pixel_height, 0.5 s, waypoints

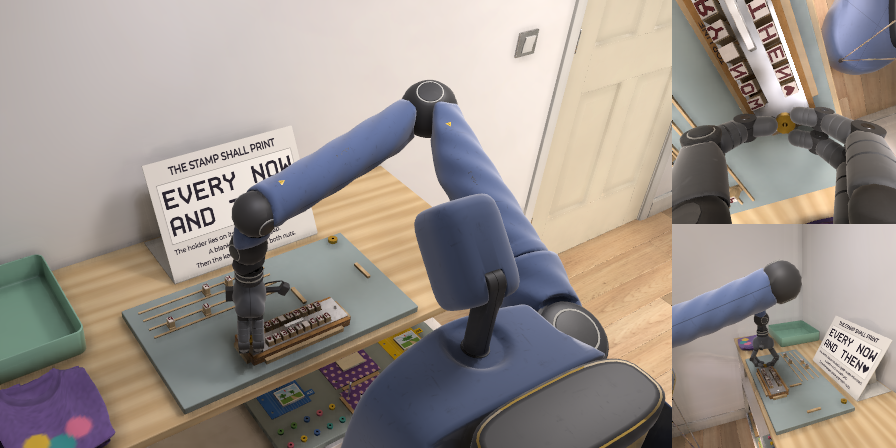R -115 1255 1247, 1 100 0, 13 0 -99, 13, tips 0 -19 159, 15 16 160, -15 16 160. Base. Camera 1310, 4 60 80, 100 -6 0

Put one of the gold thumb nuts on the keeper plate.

R249339054500513500505t500496500i500503500m500503500 B500500500
